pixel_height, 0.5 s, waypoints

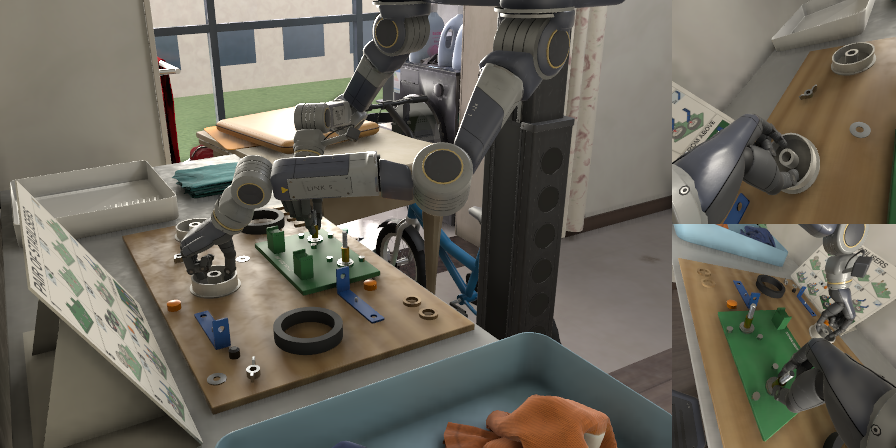R -64 497 1240, 14 99 -9, -40 -2 -91, 3, tips 15 33 124, 16 57 125, 6 45 63, -10 43 56, -22 42 51. L -244 517 1066, 4 99 17, 97 0 -24, 23, tips 15 -20 125, 15 -74 126, 7 -43 74, -10 -40 66, -21 -39 59. Base. Camera 555, -1 37 93, 100 3 0

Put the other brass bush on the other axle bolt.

R313225057500500500508t500493500i499508500m500499500r500499500l500500500 L213274038500500500485t500490500i500514500m500500500r500500500l500500499 B500500500
